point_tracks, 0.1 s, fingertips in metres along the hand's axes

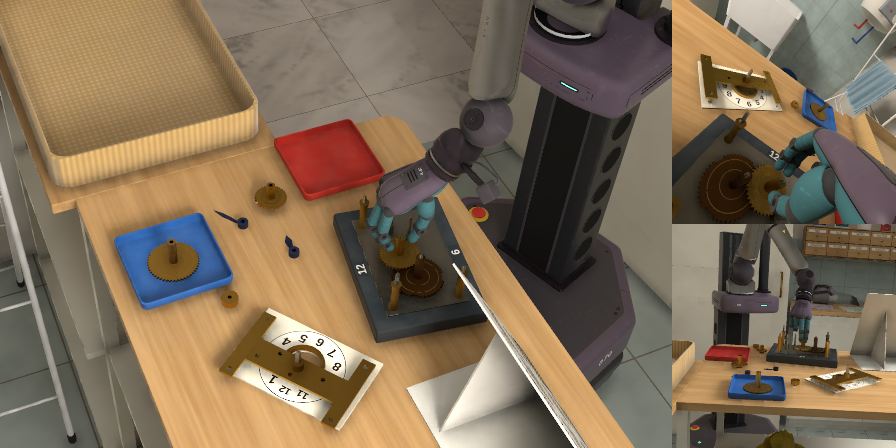R 99 21 1717, -5 67 74, -96 17 -21, 25, tips 15 27 124, 24 67 125, 6 67 125, -10 40 66, -22 39 59. Camera 1363, 4 -67 -74
0: (407.1, 182.2, 1.628)
1: (413.4, 234.3, 1.722)
2: (385.8, 239.2, 1.712)
3 thumb: (0.015, 0.027, 0.124)
4 index: (0.024, 0.067, 0.125)
5 middle: (0.006, 0.067, 0.125)
6 ring: (-0.010, 0.040, 0.066)
7 little: (-0.022, 0.039, 0.059)

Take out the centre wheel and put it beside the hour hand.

0: (406.6, 183.6, 1.631)
1: (413.0, 235.6, 1.724)
2: (385.3, 240.5, 1.715)
3 thumb: (0.015, 0.026, 0.124)
7 little: (-0.021, 0.039, 0.059)
